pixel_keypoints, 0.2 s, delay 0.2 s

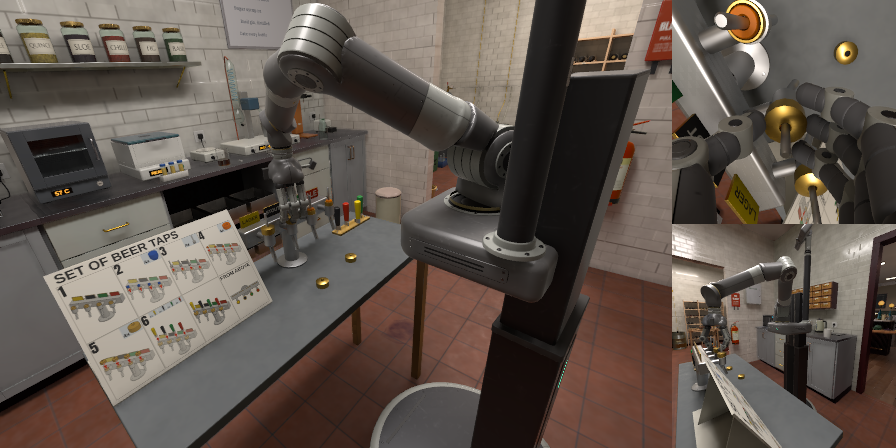R -143 -34 991, 5 90 42, 44 36 -82, 34, tips 0 -28 176, 30 19 177, 0 29 179, -30 19 177. Base. Camera 1392, -6 -91 -42

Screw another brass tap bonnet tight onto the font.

R449428500455479496452487504t500508497i500500500m500486496r500501500 B500500500
